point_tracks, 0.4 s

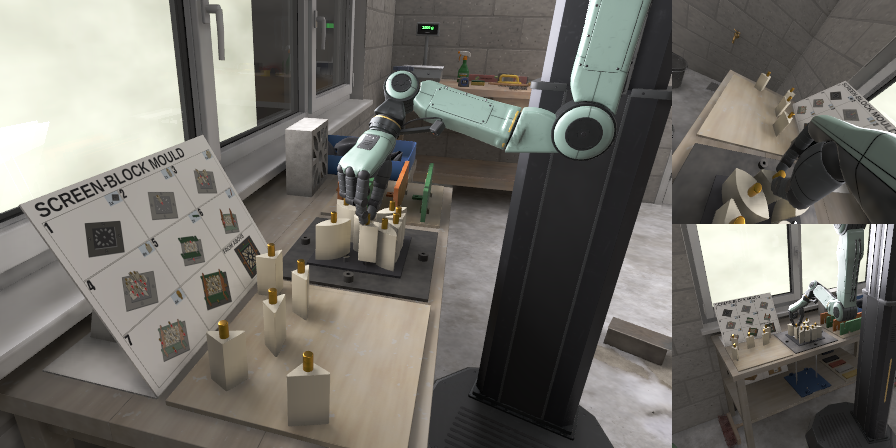R 60 -20 905, -5 93 37, -64 25 -72, 0, tips 20 41 148, 22 67 150, 8 54 76, -13 52 67. Base. Camera 466, 2 -92 -40
0: (369.3, 154.5, 0.861)
1: (367.9, 212.1, 0.912)
2: (361.9, 214.5, 0.898)
3: (0.020, 0.041, 0.148)
4: (0.022, 0.067, 0.150)
5: (0.008, 0.054, 0.076)
6: (-0.013, 0.052, 0.067)
base: (0.000, 0.000, 0.000)

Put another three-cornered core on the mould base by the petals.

0: (369.1, 159.3, 0.865)
1: (367.5, 216.4, 0.916)
2: (361.6, 218.8, 0.902)
3: (0.023, 0.057, 0.143)
4: (0.025, 0.051, 0.144)
5: (0.008, 0.053, 0.076)
